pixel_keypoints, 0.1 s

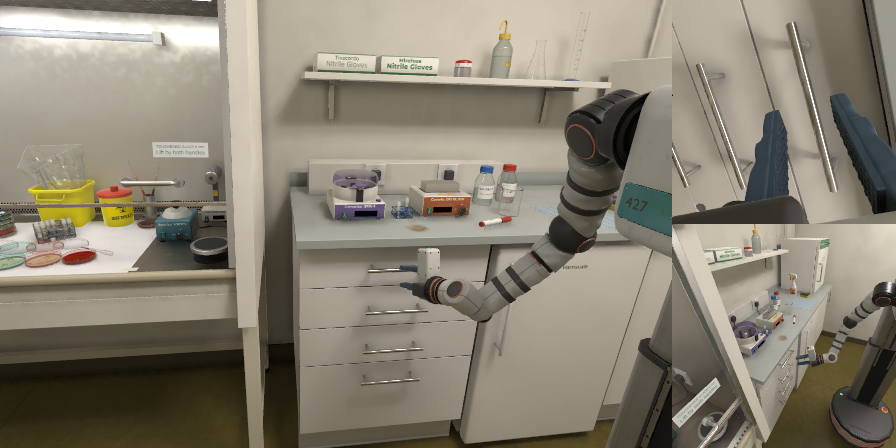R 192 163 1071, -48 -1 88, -2 -100 -2, 36. Camera 1303, 3 -94 -33

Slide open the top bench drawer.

R596596505566600505566570504
